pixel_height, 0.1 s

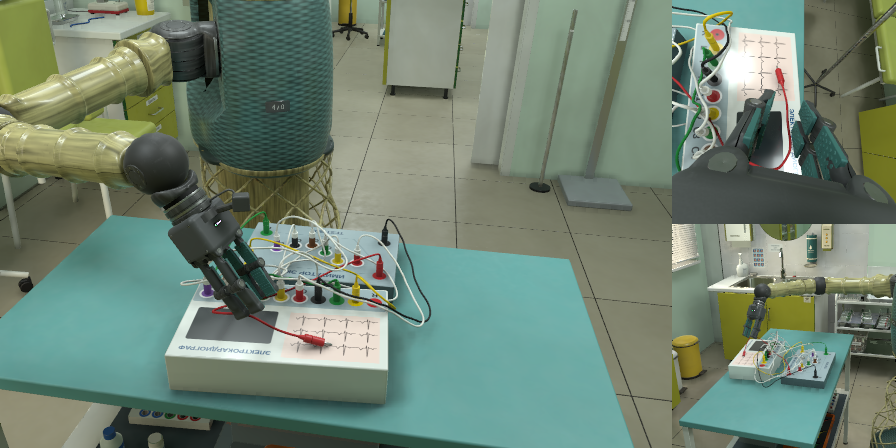R -114 510 710, 56 81 -20, -35 1 -94, 34. Camera 664, 1 48 88, 100 -2 0

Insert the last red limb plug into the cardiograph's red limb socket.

R255296152504536507500
